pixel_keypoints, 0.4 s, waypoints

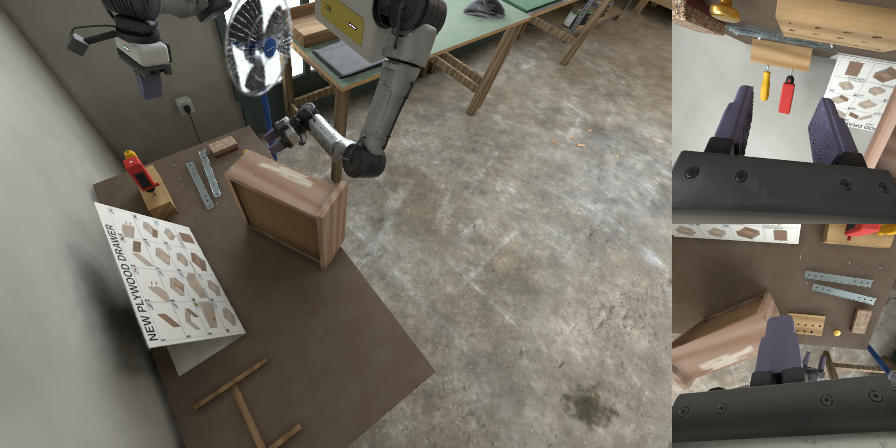R -387 -278 647, -22 67 71, -75 -58 32, 0. L -239 -294 1133, -84 52 15, 40 79 -47, 52. Base. Camera 1700, 5 -53 -85

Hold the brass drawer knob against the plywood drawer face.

R302205501 L427336490417385530409368527 B500500500
